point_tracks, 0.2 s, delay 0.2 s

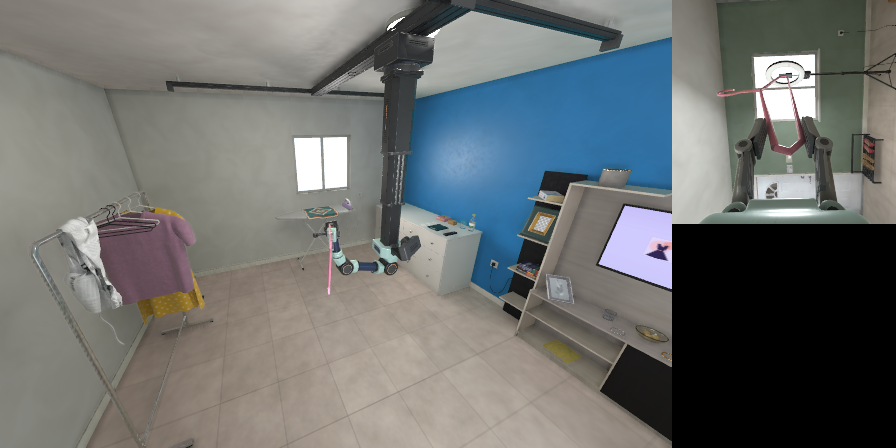R -24 101 1146, 0 36 -93, 2 93 36, 44. Base. Camera 1938, -2 -93 -36
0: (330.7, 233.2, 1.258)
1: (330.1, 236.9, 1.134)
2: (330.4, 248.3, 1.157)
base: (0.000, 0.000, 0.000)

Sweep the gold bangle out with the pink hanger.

0: (330.8, 233.3, 1.258)
1: (330.2, 237.8, 1.136)
2: (330.4, 247.5, 1.155)
base: (0.009, 0.110, 0.172)
